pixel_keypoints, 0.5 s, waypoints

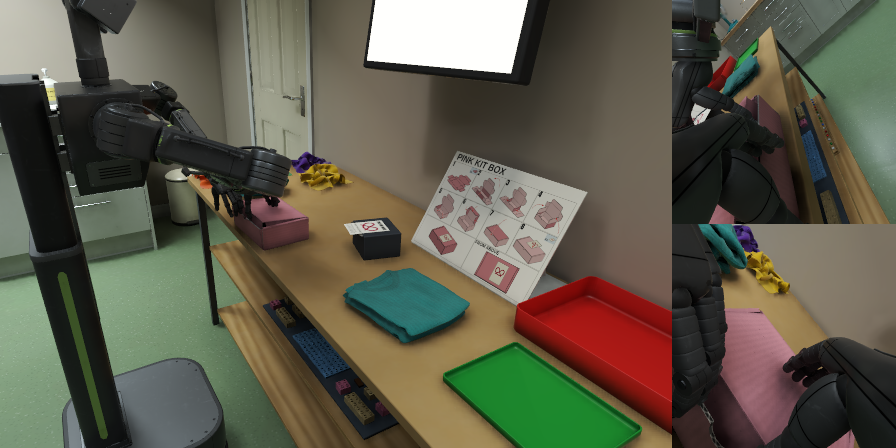R -232 -44 1447, 11 85 52, 59 -48 65, 77, tips 14 -4 103, 18 86 105, 3 86 105, -11 87 102, -23 86 87. L -350 -41 1490, 9 94 34, -66 -20 72, 81, tips 13 12 103, 17 -88 105, 3 -91 104, -11 -96 100, -24 -89 84. Base. Camera 1379, 0 -92 -40

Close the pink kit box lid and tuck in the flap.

R415416494411480492435458496t499497501i500500500m500501500r500500500l500500500 L384429502382478500396489506t500500500i500498499m500500500r502524505l500501501 B500500500
